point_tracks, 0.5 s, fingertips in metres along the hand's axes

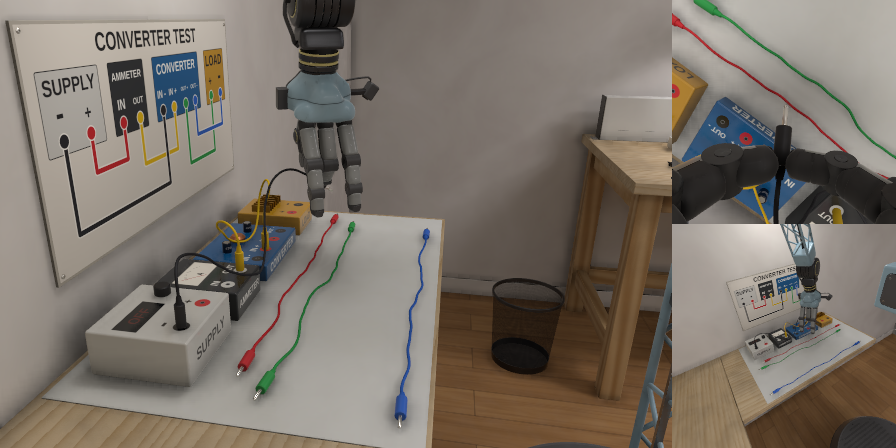R -34 -78 922, -4 87 49, 36 47 -81, 5, tips 0 -16 159, 30 95 176, 0 11 161, -30 95 176. Camera 408, 0 -94 -35
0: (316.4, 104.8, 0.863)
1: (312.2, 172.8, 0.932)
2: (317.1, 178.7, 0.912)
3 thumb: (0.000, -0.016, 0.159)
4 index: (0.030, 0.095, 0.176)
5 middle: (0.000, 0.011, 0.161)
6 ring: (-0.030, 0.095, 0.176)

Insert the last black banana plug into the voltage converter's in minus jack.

0: (318.1, 100.5, 0.856)
1: (298.1, 168.8, 0.915)
2: (302.7, 174.1, 0.900)
3 thumb: (0.000, -0.001, 0.149)
4 index: (0.030, 0.095, 0.177)
5 middle: (0.000, -0.011, 0.146)
